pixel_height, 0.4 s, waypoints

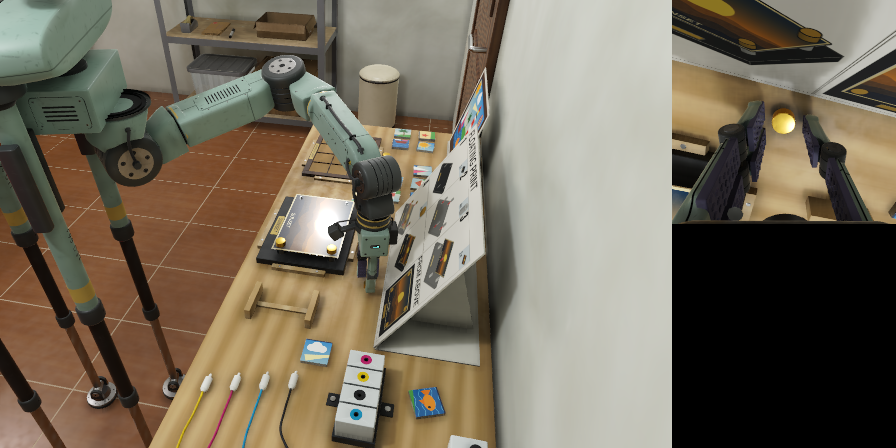R 75 729 744, 0 100 0, 6 0 -100, 34. Base. Camera 757, 1 62 78, 100 -1 0

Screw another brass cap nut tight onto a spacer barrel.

R368278022500500500500 B500500500
